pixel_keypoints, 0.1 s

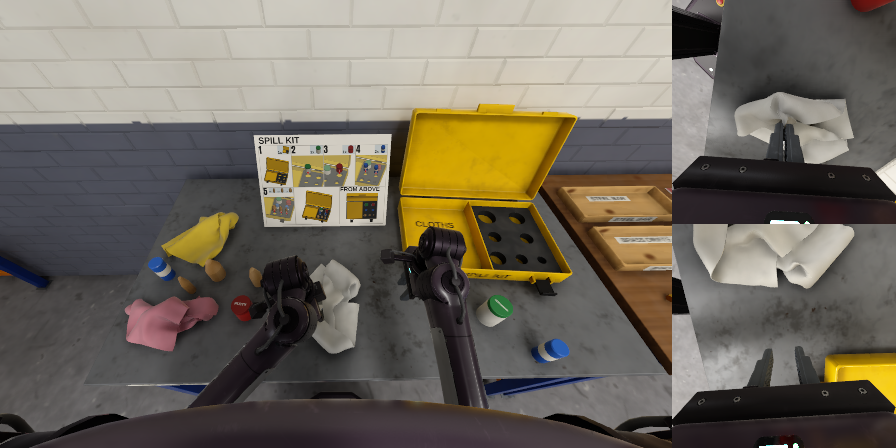R 173 166 659, -14 60 79, -1 -80 60, 30. L -53 211 633, 17 56 81, -34 -74 58, 2. Base. Head 0 52. Camera 716, 0 -62 -78

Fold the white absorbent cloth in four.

R571569507556615505554587505 L446613481461626489465643483 B500500500
